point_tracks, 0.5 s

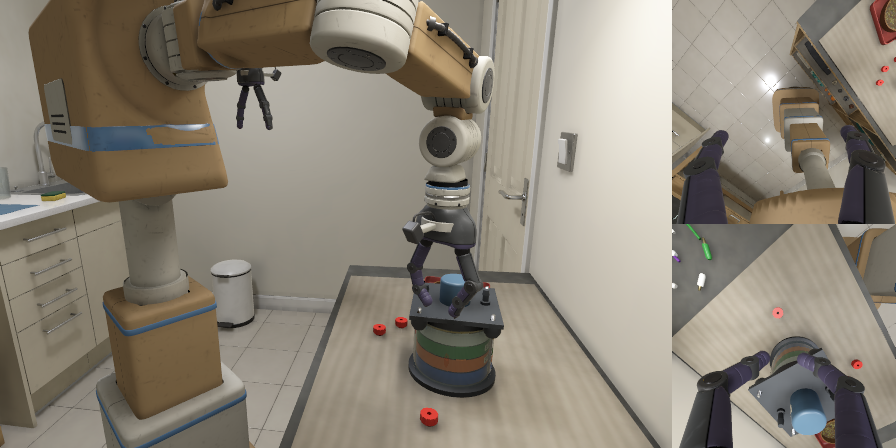R 154 116 621, 1 96 26, -66 -19 73, 31, tips 0 -24 146, 0 23 146. L -215 -261 1095, 1 97 25, 65 18 -73, 126, tips 0 75 146, 0 -74 147. Base. Camera 467, -2 -97 -25
0: (444.1, 223.0, 0.590)
1: (454.1, 307.1, 0.603)
2: (425.2, 295.7, 0.640)
3: (0.000, -0.024, 0.146)
4: (0.000, 0.023, 0.146)
10: (249.7, 74.3, 1.065)
11: (267.7, 123.2, 1.041)
12: (239.0, 122.7, 1.149)
13: (0.000, 0.075, 0.146)
14: (0.000, -0.074, 0.147)
base: (0.000, 0.000, 0.000)

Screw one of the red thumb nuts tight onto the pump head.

0: (435.0, 291.4, 0.583)
1: (448.1, 368.0, 0.612)
2: (413.4, 366.0, 0.617)
4: (0.000, 0.023, 0.147)
